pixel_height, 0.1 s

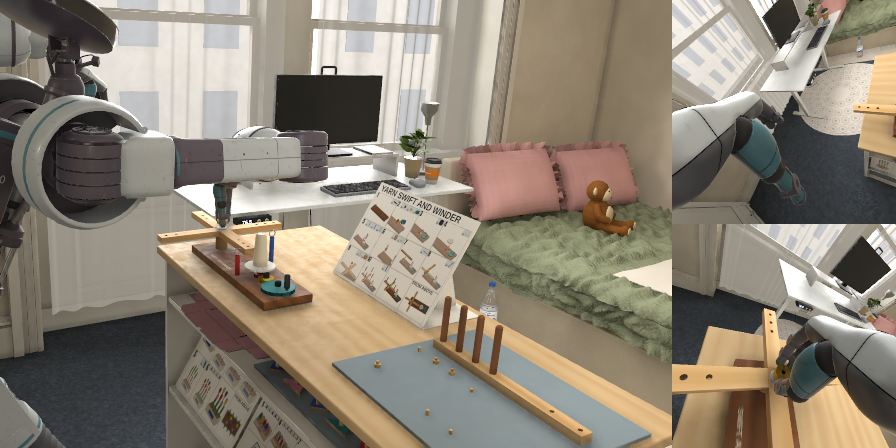R -298 636 2060, 0 100 0, -11 0 99, 23, tips 21 34 153, 34 78 155, 9 77 155. L -687 374 2094, 0 100 0, -19 0 -98, 119, tips 21 14 152, 30 -130 154, 6 -130 154. Base. Camera 755, 2 29 96, 100 -7 0

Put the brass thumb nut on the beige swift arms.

R222218117500500500485t501513497i499494498m500495498 L093120382 B500500500
